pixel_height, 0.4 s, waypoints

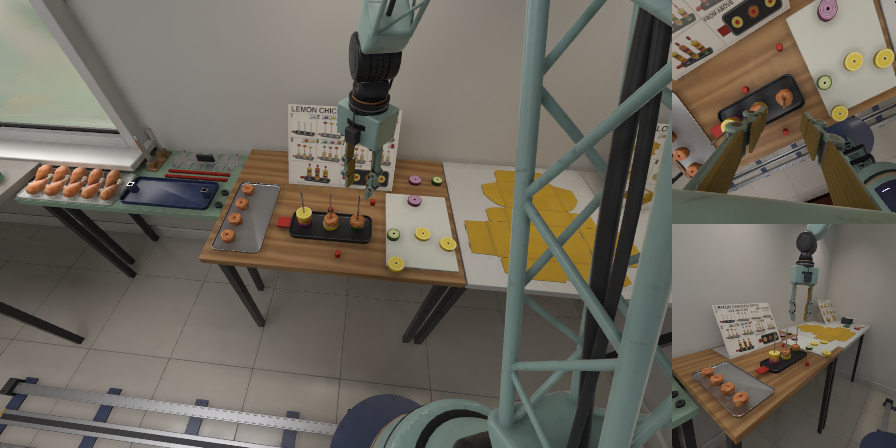R 68 553 592, -2 100 1, 74 2 -67, 60. Camera 786, 0 78 63, 100 0 0

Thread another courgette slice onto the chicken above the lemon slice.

R388198190499500498500
